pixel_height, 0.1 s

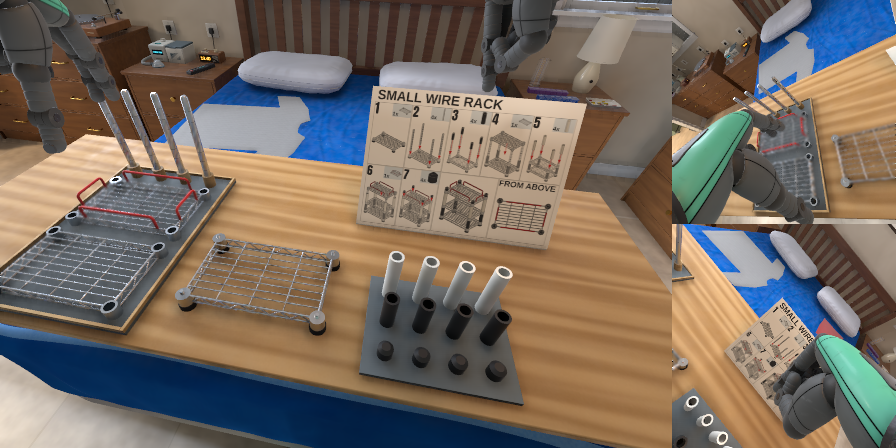R 181 120 375, 0 100 0, -16 0 99, 0, tips 22 43 82, 17 46 124, 6 44 74, -10 40 67, -22 38 60. L -253 136 308, 0 100 0, 16 0 -99, 96, tips 15 12 123, 23 -106 124, 6 -106 125, -10 -40 66, -21 -39 60. Base. Head -9 35. Camera 690, 1 68 73, 100 -2 0

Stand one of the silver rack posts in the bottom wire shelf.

R489079571500500500500t499501499i499503501m500500500r500500500l500500500 L077111554500500500500t500500500i499500500m500500500r500500500l500500500 B497521475
